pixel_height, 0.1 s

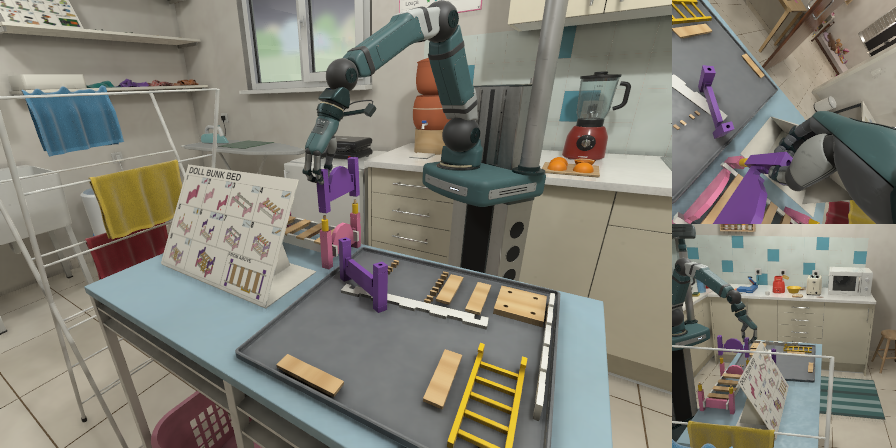R -41 205 837, -1 96 27, -59 21 -78, 15, tips 15 33 124, 22 63 125, 4 63 125. Base. Camera 462, -2 37 93, 100 4 0

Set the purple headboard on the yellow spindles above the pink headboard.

R322177252500501501485t502521493i499488496m500493497 B500500500
